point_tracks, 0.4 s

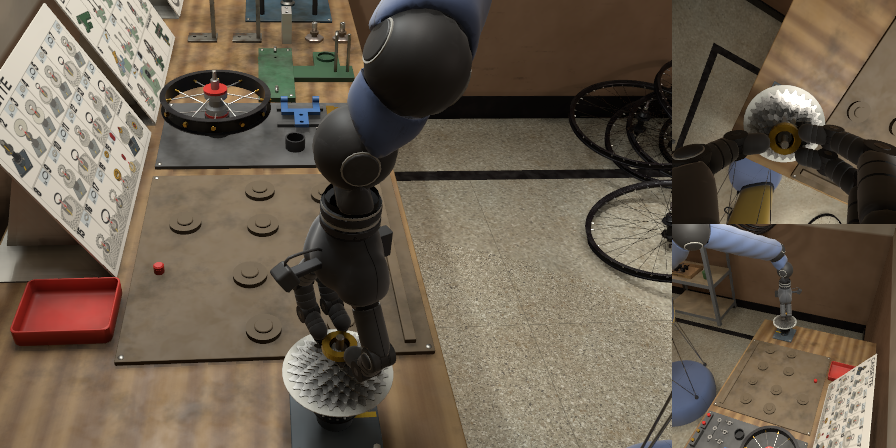R 6 138 795, -4 78 62, -50 -55 67, 30, tips 0 -28 158, 15 26 160, -15 24 160. Base. Camera 728, 4 -78 -62
0: (345.8, 265.7, 0.720)
1: (351.5, 360.1, 0.778)
2: (329.0, 330.3, 0.811)
3: (0.000, -0.028, 0.158)
4: (0.015, 0.026, 0.160)
5: (-0.015, 0.024, 0.160)
base: (0.000, 0.000, 0.000)

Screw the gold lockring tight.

0: (344.6, 267.1, 0.719)
1: (334.8, 357.7, 0.780)
2: (343.8, 335.2, 0.807)
3: (0.000, -0.024, 0.157)
4: (0.015, 0.022, 0.159)
5: (-0.015, 0.021, 0.159)
